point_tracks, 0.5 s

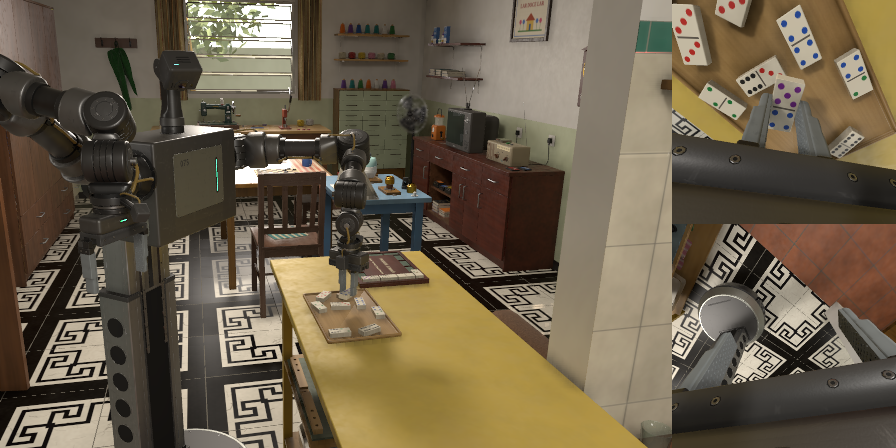R -395 93 1064, -2 96 28, -41 25 -88, 110. L 36 194 1722, -2 96 27, 82 17 -55, 26. Base. Camera 734, 2 -96 -28
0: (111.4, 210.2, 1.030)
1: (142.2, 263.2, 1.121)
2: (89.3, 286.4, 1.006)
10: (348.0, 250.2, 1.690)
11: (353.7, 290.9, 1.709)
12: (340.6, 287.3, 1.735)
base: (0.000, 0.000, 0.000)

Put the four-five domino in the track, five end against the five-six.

0: (111.4, 210.3, 1.030)
1: (142.2, 263.4, 1.121)
2: (89.3, 286.6, 1.006)
10: (354.2, 239.2, 1.789)
11: (353.6, 277.3, 1.813)
12: (352.9, 274.9, 1.832)
